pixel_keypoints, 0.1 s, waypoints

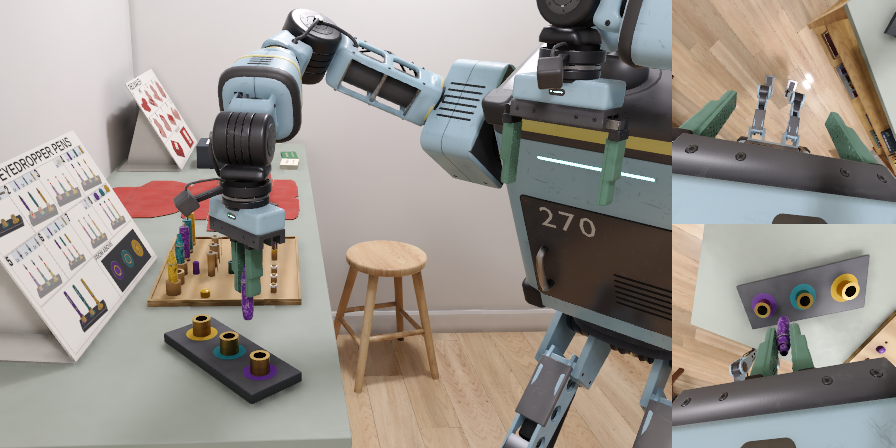R -125 85 949, -3 95 33, -70 -25 67, 16. L 254 -48 783, -2 95 32, -71 -24 66, 110. Base. Camera 526, 2 -95 -32

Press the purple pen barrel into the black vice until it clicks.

R423498478428626482419619472 L730281500 B500500500
